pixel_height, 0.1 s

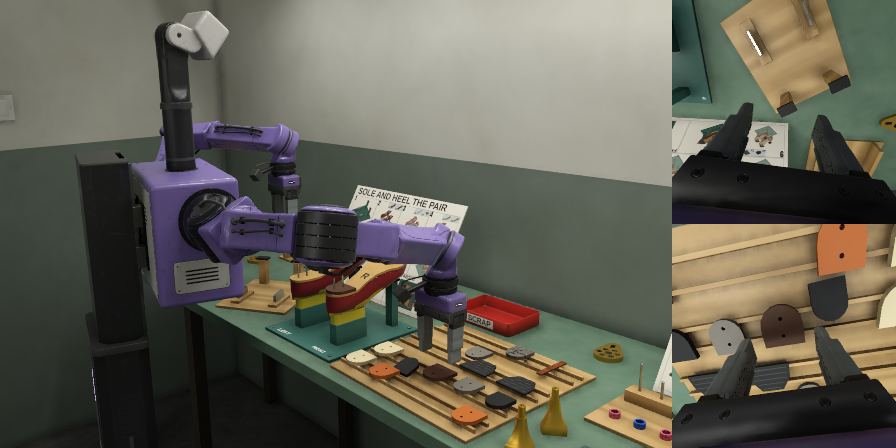R 188 555 1240, 0 100 0, -60 0 80, 67. L -147 411 1786, 0 100 0, -52 0 86, 68. Base. Camera 621, -1 23 97, 100 3 0

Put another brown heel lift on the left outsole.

R439350065500500499500 L284218211
